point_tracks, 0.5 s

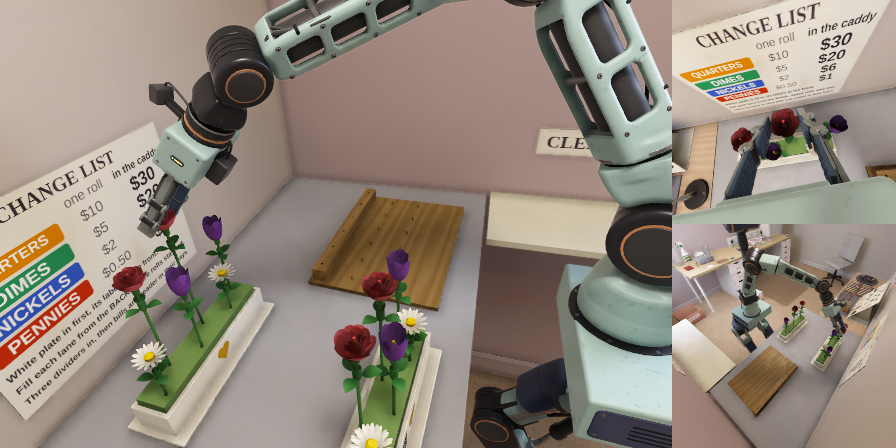R -267 -16 625, -57 57 59, 27 -55 79, 45. Base. Camera 615, -8 -84 -54
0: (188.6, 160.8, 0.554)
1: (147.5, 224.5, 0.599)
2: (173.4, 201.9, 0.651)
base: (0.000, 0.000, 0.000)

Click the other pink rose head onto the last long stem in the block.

0: (191.9, 168.0, 0.561)
1: (152.7, 228.7, 0.610)
2: (174.8, 208.9, 0.655)
